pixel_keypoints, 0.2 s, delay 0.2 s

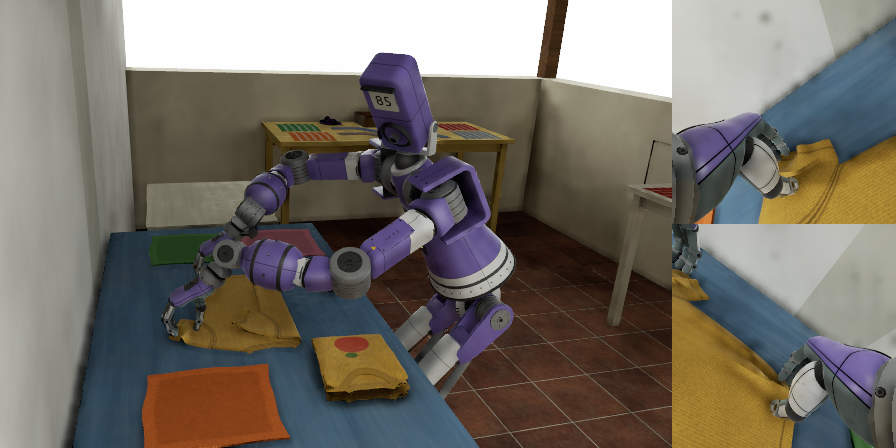R -362 155 1765, -9 94 31, -96 0 -28, 30, tips 15 25 124, 21 70 125, 4 69 125, -13 70 121. L -370 252 1481, -8 94 32, 96 -1 28, 34, tips 15 -22 125, 21 -71 125, 4 -71 125, -13 -72 122. Base. Camera 1560, 5 -94 -32

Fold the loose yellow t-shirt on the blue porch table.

R377522501387579502367580500t500499500i500500500m500500500r500500500 L350588501360653500340654502t500500500i500501500m500500500r500500500
